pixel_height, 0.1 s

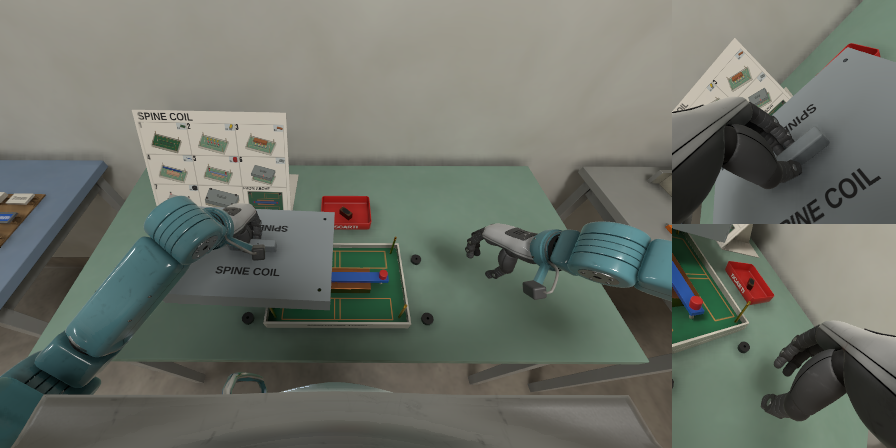R 309 504 274, 0 100 0, -34 0 94, 36, tips 15 21 124, 24 72 125, 6 72 126. L -176 479 305, 0 100 0, -3 0 -100, 12, tips 15 -33 124, 23 -60 126, 6 -61 125. Base. Head 0 53. Camera 667, 0 80 60, 100 0 0

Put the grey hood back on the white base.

R482262163500500500500t500500500i500500500m500500500 L273243190500500500488t503476490i498515494m500511495 B500500500
